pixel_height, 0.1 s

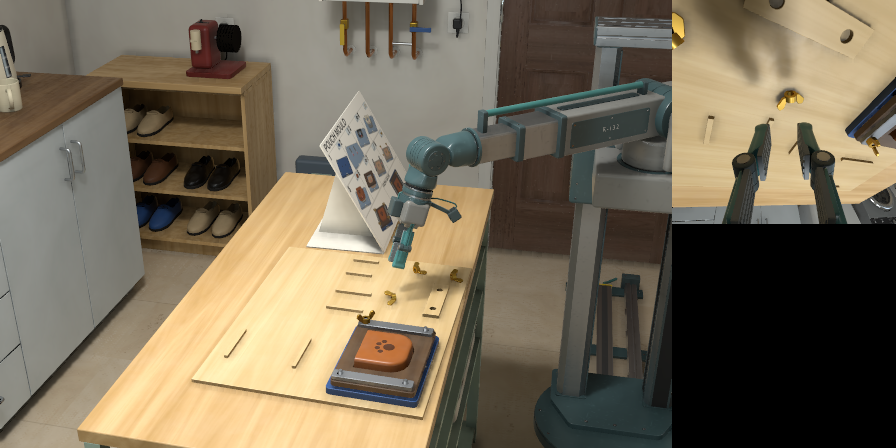R 113 898 1692, -27 95 -17, 17 -13 -98, 25. Base. Camera 996, -1 43 90, 100 2 0

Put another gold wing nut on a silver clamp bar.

R411243098503472518500 B500500500
